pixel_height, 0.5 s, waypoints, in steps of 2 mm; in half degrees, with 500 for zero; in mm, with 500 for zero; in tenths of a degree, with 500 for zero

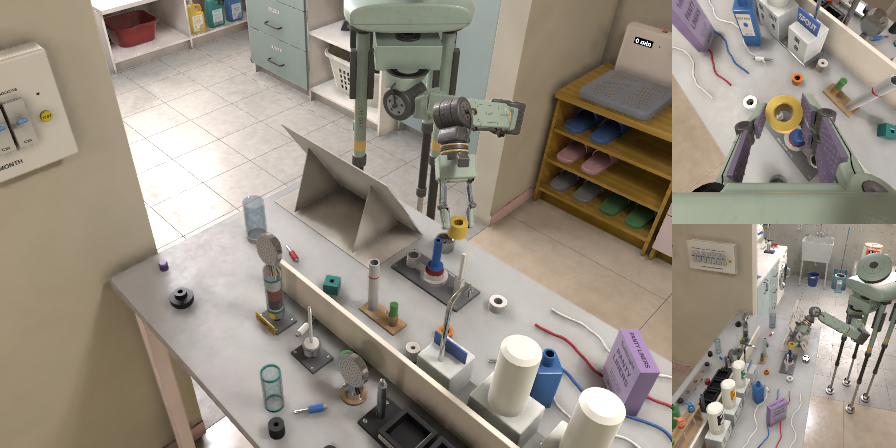R 269 859 1053, 4 74 -68, -100 0 -5, 43. Base. Camera 1944, -1 64 77, 100 1 0

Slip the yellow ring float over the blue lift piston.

R439225526501502501494 B500500500
